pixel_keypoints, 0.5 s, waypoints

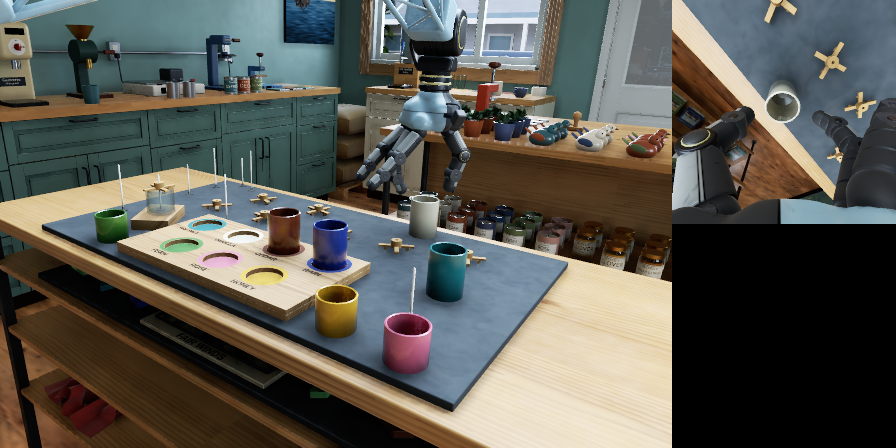R 176 -81 1009, -4 95 32, -96 6 -28, 80, tips 0 -53 175, 30 122 159, 0 50 178, -30 124 157. Camera 365, 3 -95 -32

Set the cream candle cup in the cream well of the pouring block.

R593362508606452504569454510t500511500i500503498m500489500r500500500
